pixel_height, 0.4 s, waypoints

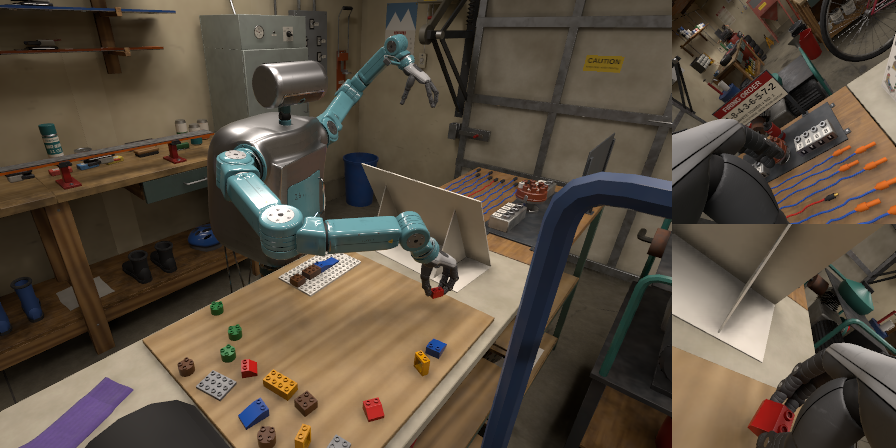R 256 590 807, 0 100 0, 92 0 39, 25, tips 16 26 124, 23 66 125, 6 66 125. L 307 250 1507, 0 100 0, -89 0 46, 96, tips 15 12 123, 21 -106 124, 4 -106 125. Base. Camera 657, 0 45 89, 100 -1 0

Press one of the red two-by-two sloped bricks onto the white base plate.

R410276069500448500485t504534486i498482494m499483492 L417102407500500500500 B500500500
